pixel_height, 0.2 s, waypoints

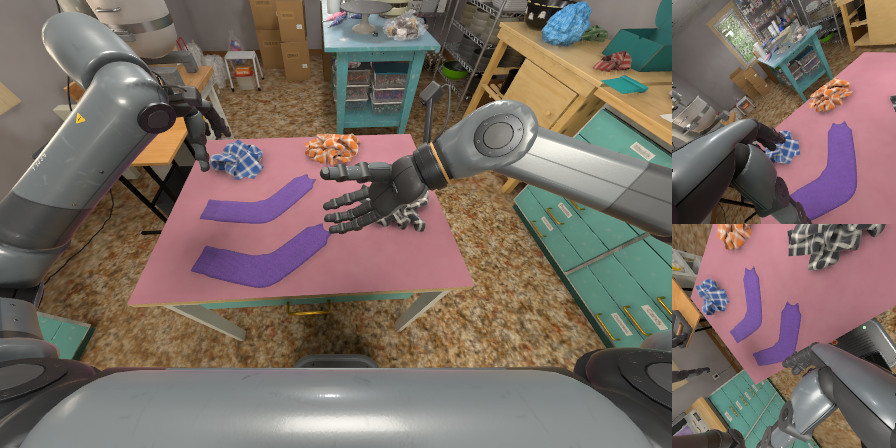R -8 263 243, -98 4 -18, 0 97 22, 96, tips 17 -13 122, 29 106 123, 6 107 125, -18 107 121. L -268 300 421, 0 100 0, 0 0 -100, 96, tips 17 13 122, 29 -106 123, 6 -107 125, -18 -107 121. Base. Head 0 54. Camera 696, 0 81 58, 100 0 0

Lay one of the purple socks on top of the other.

R318136488387565560500t500500500i500500500m500500500r500500500 L213146395500500500500 B501500500
